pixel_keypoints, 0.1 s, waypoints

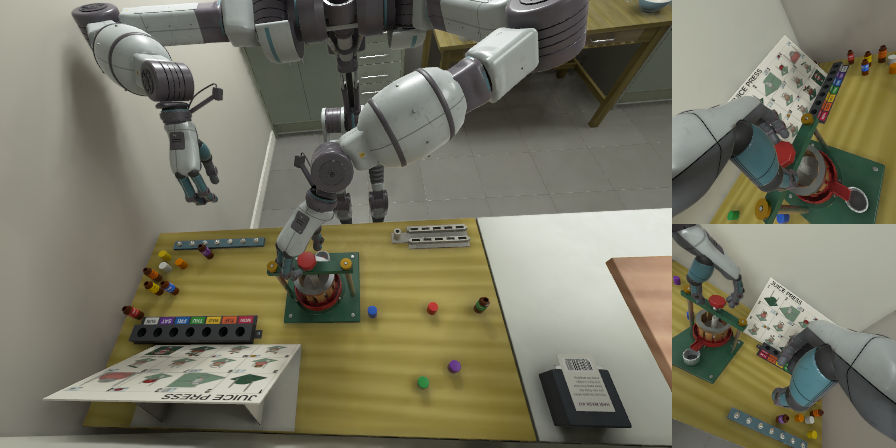R -323 -94 784, 13 55 83, -4 84 -55, 40, tips 21 28 153, 34 89 155, 9 88 154. L -74 80 737, 12 56 82, 65 -67 36, 60, tips 21 -18 153, 34 -98 155, 9 -98 155. Base. Camera 899, -13 -55 -82

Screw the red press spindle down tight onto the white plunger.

R350393499378429502371460496t500500500i501500500 L455505476478531478456563481t500500500i500500500m500500500 B500500500
